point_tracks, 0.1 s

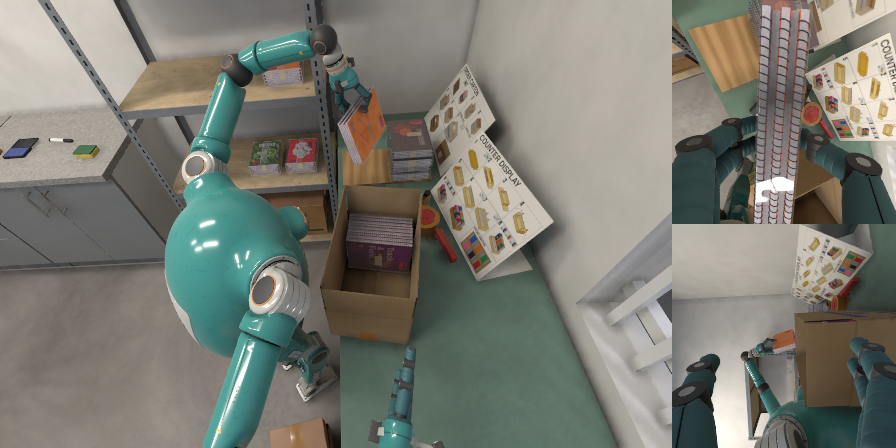R 134 269 636, 27 -77 58, 9 62 78, 126, tips 0 -75 146, 12 74 146, -12 74 147. L 72 -353 1050, 44 53 72, 82 8 -57, 31, tips 0 19 144, 12 -29 146, -12 -30 146. Base. Camera 1015, -9 -63 -78
0: (395.4, 439.5, 0.566)
1: (409.5, 354.2, 0.579)
2: (403.5, 377.1, 0.693)
3: (0.000, -0.075, 0.146)
4: (0.012, 0.074, 0.146)
5: (-0.012, 0.074, 0.147)
10: (341.7, 76.0, 0.964)
11: (365.5, 107.9, 1.036)
12: (351.3, 109.7, 1.065)
13: (0.000, 0.019, 0.144)
14: (0.012, -0.029, 0.146)
15: (-0.012, -0.030, 0.146)
base: (0.000, 0.000, 0.000)

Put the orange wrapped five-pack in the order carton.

0: (395.2, 440.0, 0.566)
1: (409.3, 354.6, 0.579)
2: (403.3, 377.5, 0.693)
4: (0.012, 0.074, 0.147)
10: (342.6, 69.9, 0.905)
11: (364.7, 105.8, 0.979)
12: (354.7, 106.3, 1.001)
13: (0.000, -0.002, 0.135)
14: (0.012, -0.010, 0.141)
15: (-0.012, -0.010, 0.141)
